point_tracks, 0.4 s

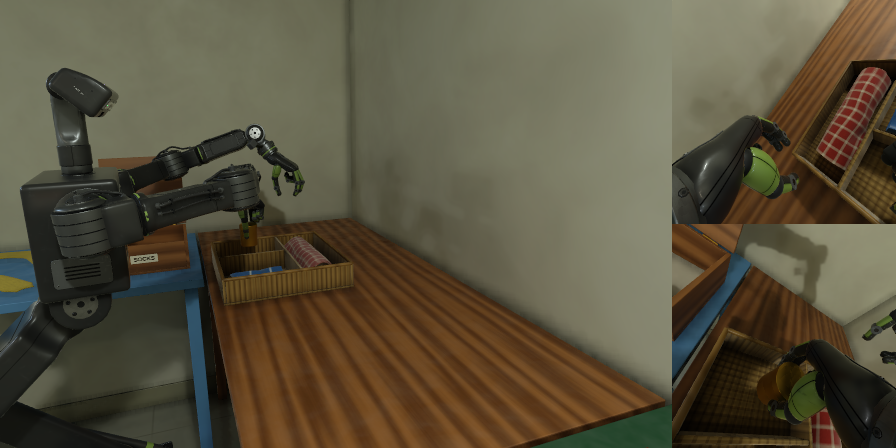R -283 26 1475, 2 97 24, -6 -24 97, 46, tips 15 15 124, 24 75 125, 5 76 125, -10 43 56, -22 42 51. L -167 -110 1574, 3 97 23, -99 0 14, 41, tips 15 -18 124, 24 -75 126, 6 -75 125, -10 -40 66, -21 -39 60. Base. Camera 488, -2 -97 -24
0: (244.5, 194.2, 1.446)
1: (245.6, 233.6, 1.443)
2: (248.2, 228.4, 1.507)
3: (0.015, 0.015, 0.124)
4: (0.024, 0.075, 0.125)
5: (0.005, 0.076, 0.125)
6: (-0.010, 0.043, 0.056)
7: (-0.022, 0.042, 0.051)
10: (284.5, 155.8, 1.546)
11: (277.7, 191.0, 1.578)
12: (295.2, 190.9, 1.570)
13: (0.015, -0.018, 0.124)
14: (0.024, -0.075, 0.126)
15: (0.006, -0.075, 0.125)
16: (-0.010, -0.040, 0.066)
17: (-0.021, -0.039, 0.060)
base: (0.000, 0.000, 0.000)

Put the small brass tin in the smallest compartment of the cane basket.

0: (245.5, 209.5, 1.458)
1: (246.9, 248.0, 1.462)
2: (248.9, 243.4, 1.512)
3: (0.017, 0.044, 0.117)
4: (0.022, 0.060, 0.122)
5: (0.006, 0.061, 0.121)
6: (-0.010, 0.042, 0.056)
7: (-0.021, 0.041, 0.051)
10: (284.5, 155.8, 1.547)
11: (277.7, 191.1, 1.579)
12: (295.2, 190.9, 1.570)
13: (0.015, -0.019, 0.124)
